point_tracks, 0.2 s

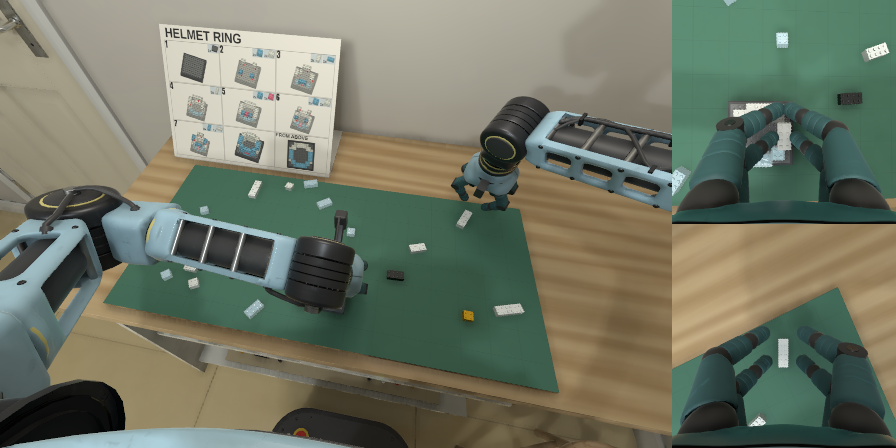R 296 -62 630, 22 31 93, 81 48 -35, 27, tips 19 -22 131, 19 21 131, -19 22 131, -19 -22 131. L 10 89 551, 12 17 98, 98 13 -15, 0, tips 19 6 130, 19 -7 130, -19 -14 131, -19 15 131. Base. Head 10 53. Camera 1354, 0 -59 -80
0: (494.1, 164.6, 0.519)
1: (467.7, 187.8, 0.639)
2: (489.9, 198.0, 0.622)
3: (0.019, -0.022, 0.131)
4: (0.019, 0.021, 0.131)
5: (-0.019, 0.022, 0.131)
6: (-0.019, -0.022, 0.131)
10: (331.7, 271.6, 0.434)
11: (346.1, 273.2, 0.550)
12: (335.2, 271.5, 0.553)
13: (0.019, 0.006, 0.130)
14: (0.019, -0.007, 0.130)
15: (-0.019, -0.014, 0.131)
16: (-0.019, 0.015, 0.131)
base: (0.000, 0.000, 0.000)
head: (0.175, 0.932)

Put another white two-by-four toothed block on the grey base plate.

0: (493.9, 164.5, 0.519)
1: (467.7, 187.8, 0.639)
2: (489.7, 197.9, 0.622)
6: (-0.019, -0.021, 0.131)
10: (333.3, 265.7, 0.439)
11: (346.2, 273.3, 0.553)
12: (335.3, 271.6, 0.556)
13: (0.019, 0.005, 0.130)
14: (0.019, -0.004, 0.129)
15: (-0.019, -0.009, 0.130)
16: (-0.019, 0.010, 0.129)
head: (0.177, 0.932)
